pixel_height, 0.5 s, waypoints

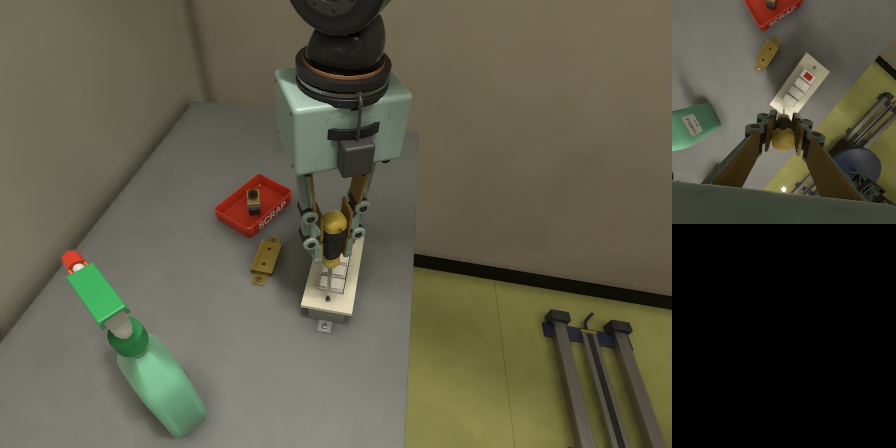R 15 428 358, 0 100 0, 95 1 32, 31. Base. Camera 631, 4 74 67, 100 -5 0

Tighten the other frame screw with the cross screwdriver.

R332241202500591500469 B500500500
